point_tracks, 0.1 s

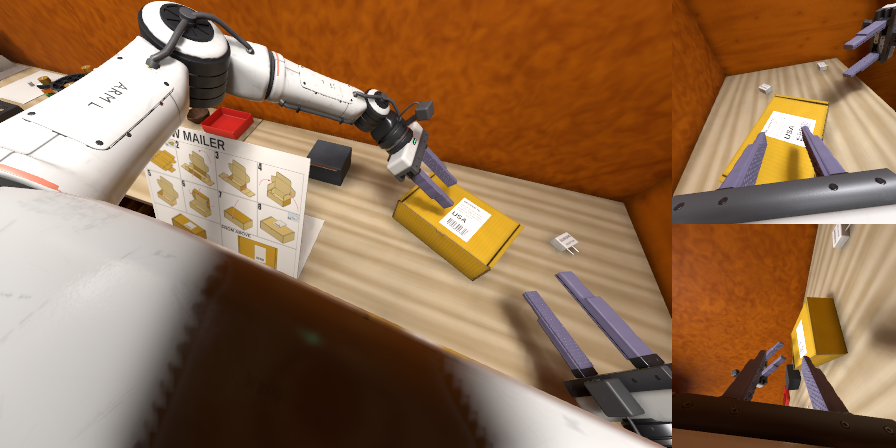R 361 111 378, -14 -75 64, -11 66 75, 60. L 263 -76 526, 76 57 32, -37 78 -50, 60. Base. Head 24 57. Camera 1344, 0 -54 -84
0: (616.8, 373.1, 0.301)
1: (570.1, 277.6, 0.348)
2: (530.8, 298.6, 0.408)
10: (414.0, 156.7, 0.488)
11: (444.8, 203.0, 0.506)
12: (449.0, 178.9, 0.546)
base: (0.000, 0.000, 0.000)
head: (0.421, 1.000)

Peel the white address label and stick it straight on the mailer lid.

0: (616.7, 373.2, 0.301)
1: (570.1, 277.6, 0.348)
2: (530.8, 298.7, 0.408)
10: (400.1, 140.3, 0.491)
11: (431.2, 187.0, 0.509)
12: (436.5, 164.2, 0.549)
